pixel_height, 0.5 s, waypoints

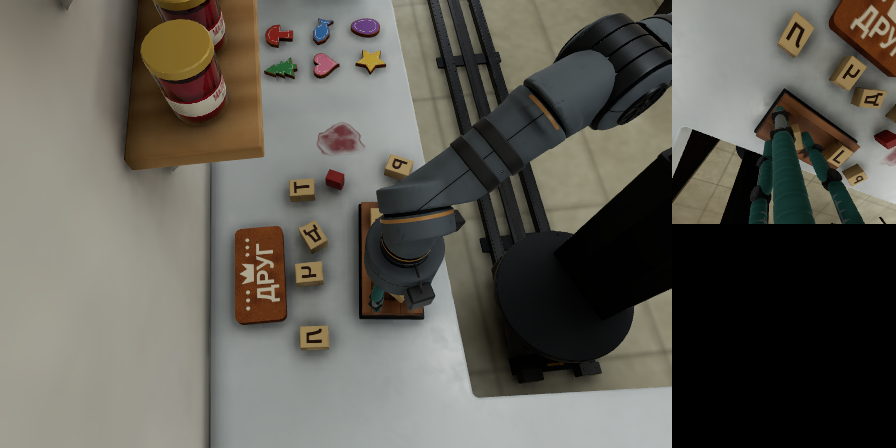R 72 764 222, -1 100 -1, -98 -1 21, 56. Base. Camera 839, -2 91 41, 100 2 0

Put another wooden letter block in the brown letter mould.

R385248071502427501488 B500500500
